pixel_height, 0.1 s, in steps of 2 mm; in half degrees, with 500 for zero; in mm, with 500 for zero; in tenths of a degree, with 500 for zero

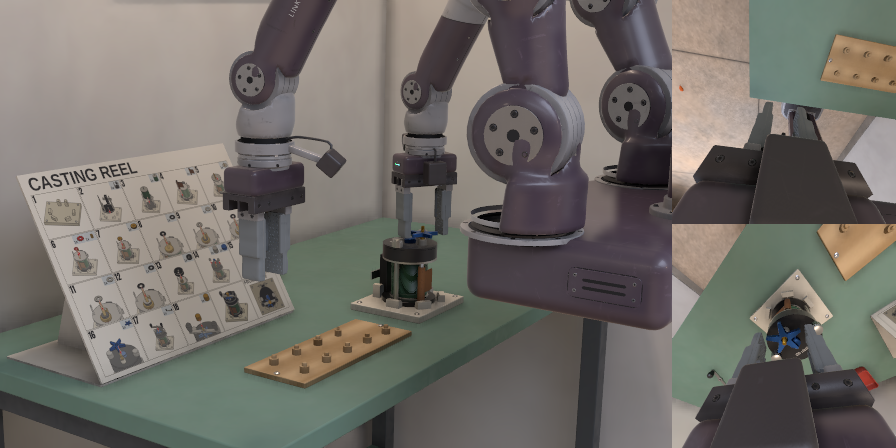R 147 361 1655, 1 100 0, -92 1 -39, 57. L -81 311 1201, 0 100 0, 59 0 81, 32. Base. Camera 1348, 0 21 98, 100 -1 0

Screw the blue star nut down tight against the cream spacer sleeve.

R422228493500489500496 L264265519 B500500500
